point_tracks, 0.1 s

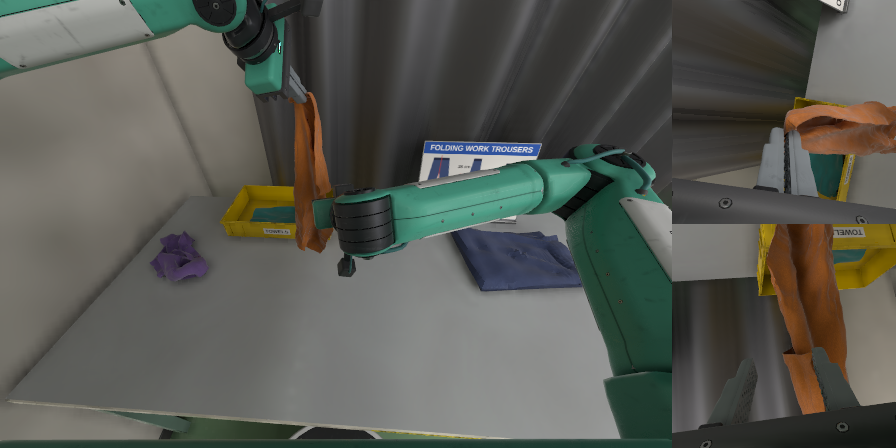R -1 -43 494, -17 -20 97, -98 14 -15, 50. L -70 -246 430, 31 4 95, -4 100 -3, 2. Base. Head 0 42. Camera 630, 0 -74 -67
0: (347.0, 211.2, 0.378)
1: (350.2, 201.2, 0.499)
2: (318.8, 205.2, 0.489)
10: (258.0, 42.4, 0.316)
11: (298.0, 98.8, 0.429)
12: (298.5, 87.3, 0.430)
base: (0.000, 0.000, 0.000)
head: (-0.001, 0.733)

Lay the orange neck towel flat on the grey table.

0: (325.9, 204.0, 0.376)
1: (341.9, 196.8, 0.494)
2: (309.8, 197.6, 0.492)
10: (258.0, 42.2, 0.315)
11: (298.1, 98.1, 0.429)
12: (298.5, 87.8, 0.430)
